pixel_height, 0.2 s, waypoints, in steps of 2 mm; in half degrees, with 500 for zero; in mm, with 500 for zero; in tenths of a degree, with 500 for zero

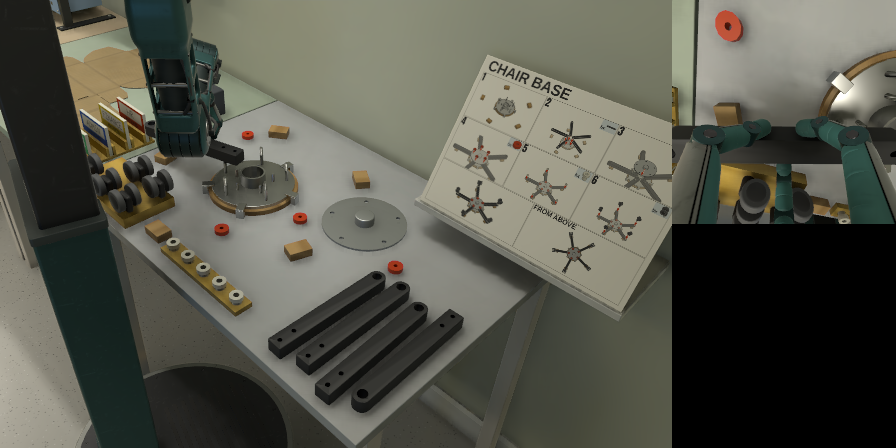R -304 777 1313, -1 100 0, 54 0 -84, 38, tips 0 -25 150, 21 12 150, -29 17 152. Base. Camera 1640, 2 61 79, 100 -4 0

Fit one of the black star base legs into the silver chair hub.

R196142426500500500485t500505498i493496497m516491494 B500500500
